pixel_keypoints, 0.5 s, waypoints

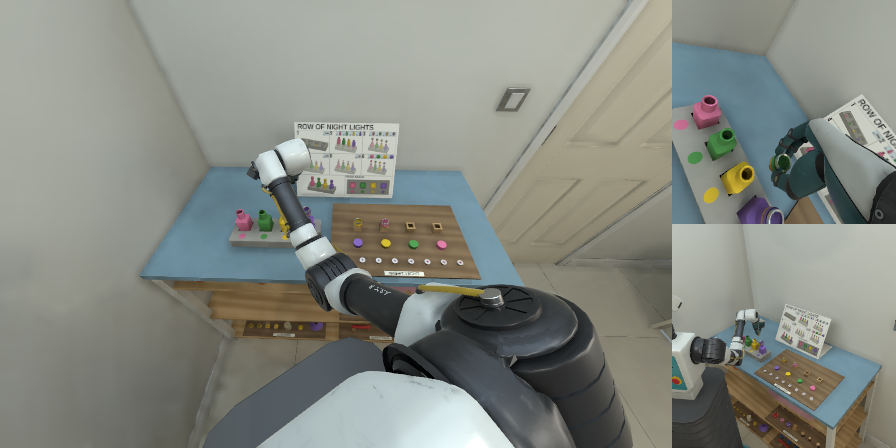R -164 -102 753, 0 66 76, -46 -67 58, 22, tips 15 28 124, 24 64 125, 6 66 125, -10 42 56, -22 42 51. Base. Head -32 49. Camera 680, 0 -65 -76

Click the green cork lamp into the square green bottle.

R412417473424465484420459470t503527490i497485495m500487495r500500500l500500500 B500500500
